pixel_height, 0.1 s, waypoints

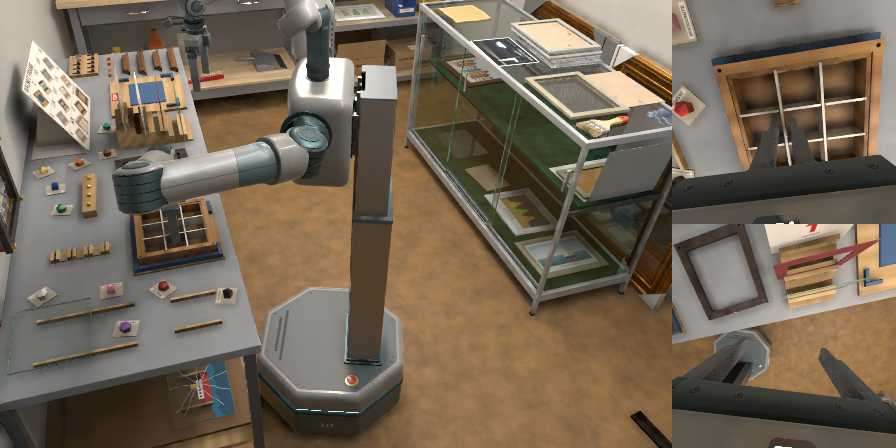R -443 936 1941, 0 100 0, 5 0 100, 128. L -447 1153 1367, 0 100 0, -30 0 95, 20. Base. Camera 1190, 1 63 78, 100 -2 0

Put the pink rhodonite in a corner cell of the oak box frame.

R201078255 L173229056500500500518 B500500500
